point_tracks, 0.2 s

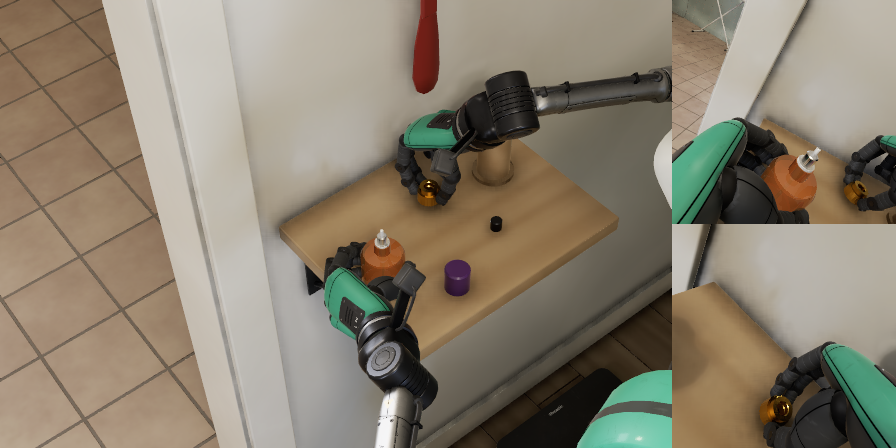R 119 -47 1457, 4 66 75, -75 -48 46, 22, tips 15 24 124, 24 61 125, 6 61 126, -10 41 57, -22 41 52. L 55 45 1359, 40 -37 84, 91 29 -31, 44, tips 15 -14 124, 21 -72 126, 4 -74 126, -12 -74 122, -27 -88 110. Camera 1083, -6 -67 -74
0: (428.7, 119.3, 1.367)
1: (439.0, 194.1, 1.447)
2: (413.5, 179.0, 1.467)
3: (0.015, 0.024, 0.124)
4: (0.024, 0.061, 0.125)
5: (0.006, 0.061, 0.126)
6: (-0.010, 0.041, 0.057)
7: (-0.022, 0.041, 0.052)
10: (340.7, 302.5, 1.258)
11: (404.5, 267.8, 1.349)
12: (355.7, 251.9, 1.369)
13: (0.015, -0.014, 0.124)
14: (0.021, -0.072, 0.126)
15: (0.004, -0.074, 0.126)
16: (-0.012, -0.074, 0.122)
17: (-0.027, -0.088, 0.110)

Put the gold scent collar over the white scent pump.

0: (431.4, 118.4, 1.354)
1: (438.0, 190.4, 1.438)
2: (419.1, 182.7, 1.448)
3: (0.017, 0.039, 0.121)
4: (0.023, 0.054, 0.123)
5: (0.006, 0.052, 0.122)
6: (-0.011, 0.042, 0.056)
7: (-0.021, 0.041, 0.051)
10: (340.2, 304.4, 1.261)
11: (398.5, 267.6, 1.353)
12: (360.7, 255.7, 1.369)
13: (0.014, -0.043, 0.118)
14: (0.021, -0.056, 0.122)
15: (0.004, -0.063, 0.122)
16: (-0.011, -0.068, 0.121)
17: (-0.031, -0.089, 0.109)
